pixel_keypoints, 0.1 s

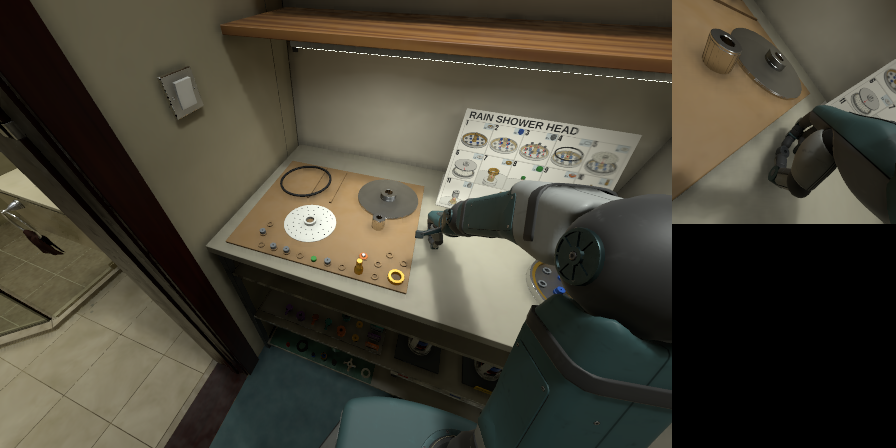R 277 48 760, 6 69 72, 10 -72 68, 4, tips 18 33 106, 19 59 107, 6 43 70. Base. Camera 581, 0 -70 -72

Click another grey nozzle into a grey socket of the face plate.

R603479500594526504593521496t500502499i501497499m500500497
